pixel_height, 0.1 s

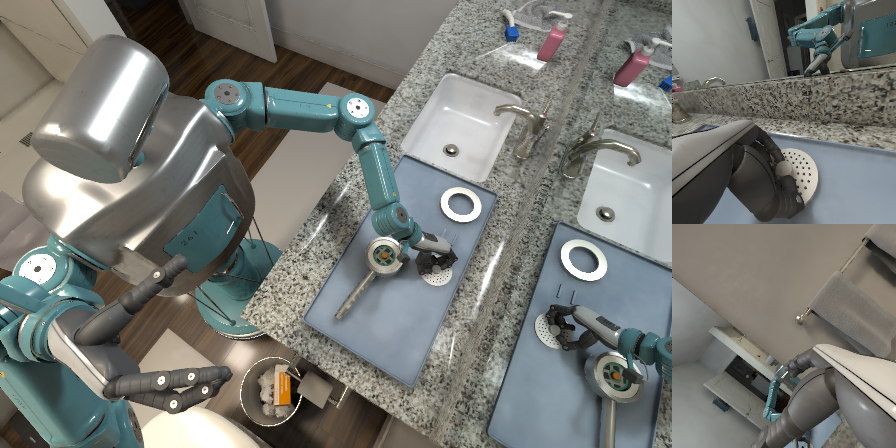R -147 325 61, 89 -9 45, 45 2 -89, 96, tips 15 -12 123, 21 106 124, 4 106 125. L 243 871 280, 16 87 -46, -97 5 -24, 12, tips 18 -28 106, 17 -65 108, 7 -43 74. Base. Camera 879, -3 90 44, 100 3 0

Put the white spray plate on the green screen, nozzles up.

R192316554 L435271007500500500496t500499500i501505499m500500500
